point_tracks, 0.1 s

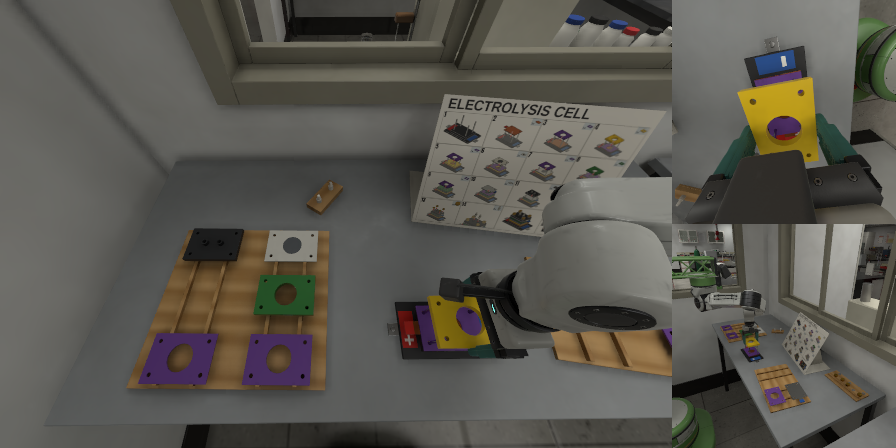R 231 164 390, 0 52 85, 1 85 -52, 83. Base. Camera 529, 0 -52 -85
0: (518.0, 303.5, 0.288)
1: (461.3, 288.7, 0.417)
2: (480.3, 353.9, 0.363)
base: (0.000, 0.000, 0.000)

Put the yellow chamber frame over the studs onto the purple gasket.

0: (514.4, 305.4, 0.294)
1: (460.3, 292.9, 0.420)
2: (477.1, 351.2, 0.372)
